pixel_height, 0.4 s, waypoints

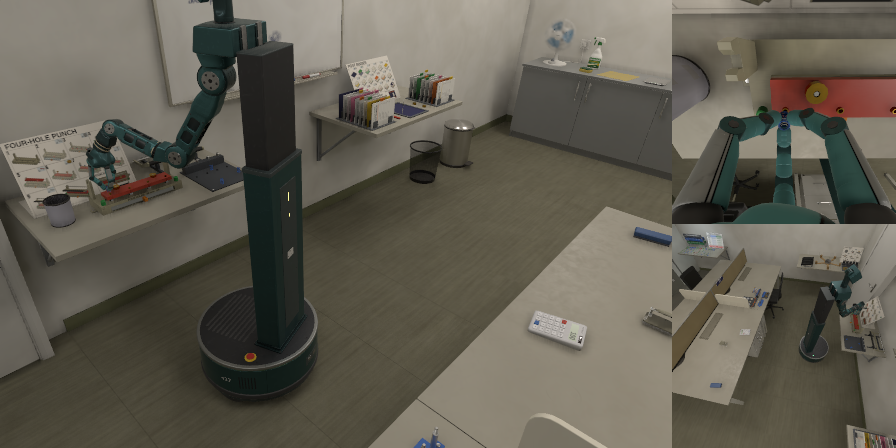R -880 854 1672, 0 100 0, 96 0 28, 10, tips 0 -13 152, 11 7 152, -12 7 152. Base. Camera 950, 1 52 86, 100 -2 0

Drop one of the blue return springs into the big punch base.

R107185094500500500490t500508497i490494495m510494495 B500500500
